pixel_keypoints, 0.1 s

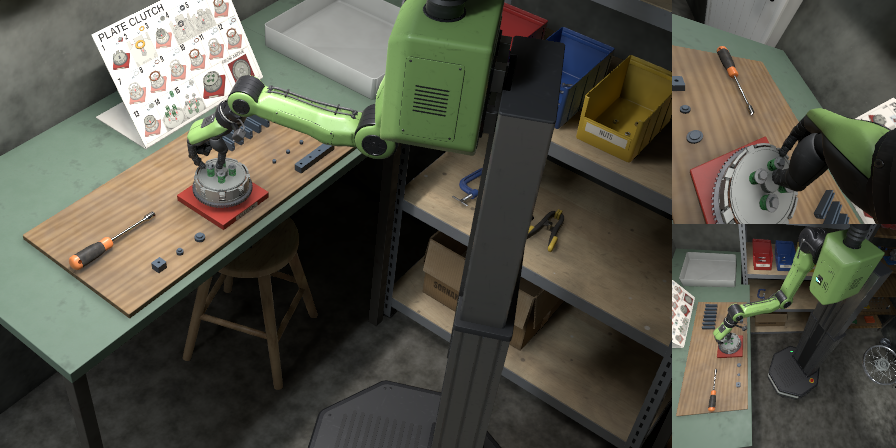R -283 -135 2083, 4 66 75, -99 -9 13, 12, tips 14 27 124, 17 64 125, 7 45 76, -10 41 68. Base. Camera 2317, 4 -73 -69

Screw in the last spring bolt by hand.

R366349500379409500369408500t487506500i512495500m500500500r500500499
